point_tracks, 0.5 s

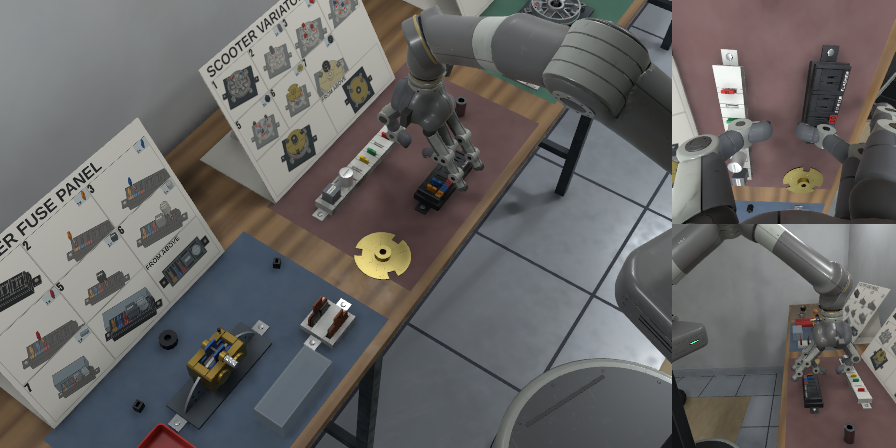R 154 -143 1579, 0 59 81, 82 47 -34, 27, tips 0 -26 157, 30 116 164, 0 24 160, -30 116 164. Camera 1253, 0 -59 -81
0: (421.0, 104.2, 1.482)
1: (405.0, 143.1, 1.587)
2: (425.8, 153.7, 1.571)
3: (0.000, -0.026, 0.157)
4: (0.030, 0.116, 0.164)
5: (0.000, 0.024, 0.160)
6: (-0.030, 0.116, 0.164)

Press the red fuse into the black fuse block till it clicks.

0: (388.3, 81.9, 1.541)
1: (377.4, 122.5, 1.645)
2: (397.5, 131.9, 1.627)
3: (0.000, -0.027, 0.157)
4: (0.030, 0.125, 0.157)
6: (-0.030, 0.125, 0.157)
